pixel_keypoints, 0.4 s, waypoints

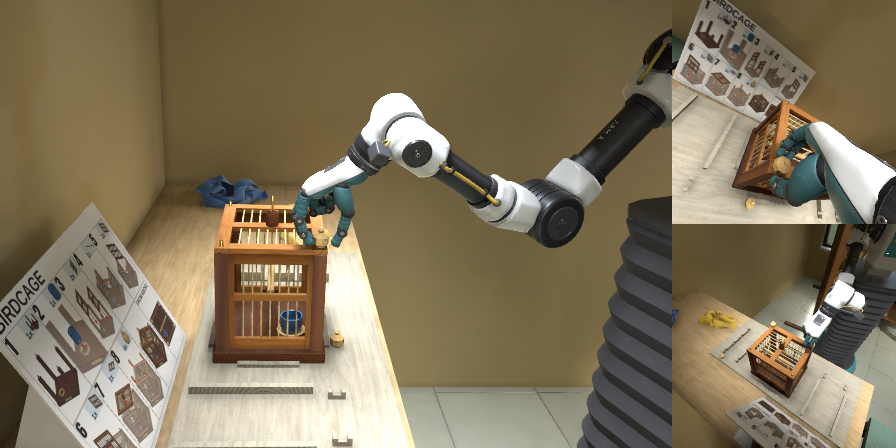R -21 22 1033, -5 94 35, -99 -10 12, 28, tips 16 26 124, 24 68 125, 6 69 125, -10 42 60, -22 40 54. Base. Camera 621, 5 -94 -34

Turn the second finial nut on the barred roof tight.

R488412501498513519473523483t499498500i500500500m501500500r500500503l500500503 B500500500
